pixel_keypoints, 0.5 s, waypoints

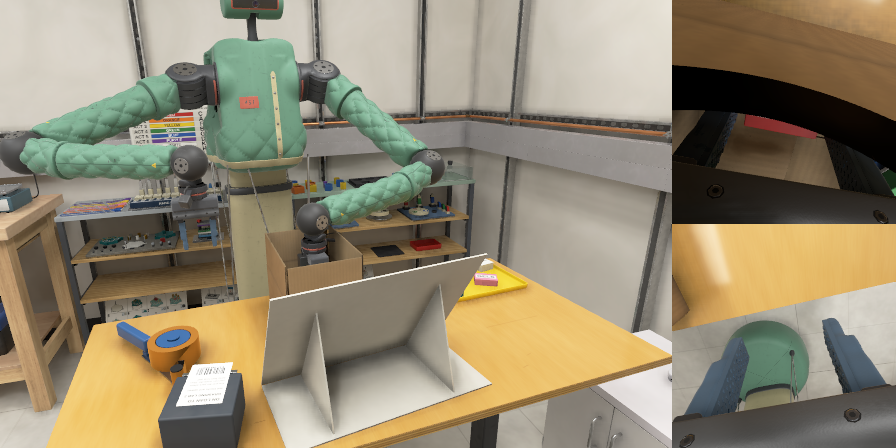R -352 49 1116, 3 95 30, -95 12 -28, 60. L -54 186 1193, 3 95 30, 32 27 -91, 68. Base. Camera 570, -3 -95 -30

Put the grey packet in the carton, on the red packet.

R358460500 L479538501 B500500500
